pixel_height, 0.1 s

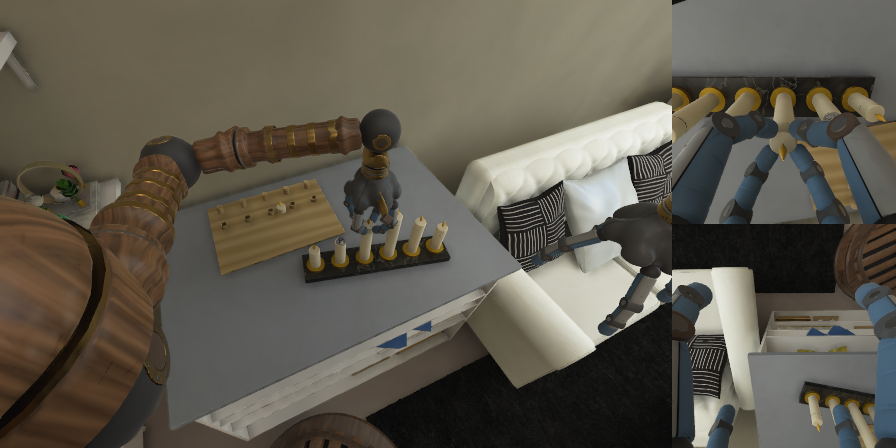R 519 527 303, 1 100 1, -93 1 38, 195, tips 0 -110 179, 109 0 179, 0 109 179, -109 0 179. L 84 620 514, 0 100 0, -57 0 -82, 25, tips 0 21 179, 23 0 177, -1 -24 179, -23 1 177. Base. Head 22 50. Camera 805, 0 77 64, 100 0 0

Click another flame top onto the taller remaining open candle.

R599275278r500500500 L367223184500500500503t500502500i503500501m500497500r498500501 B500500500
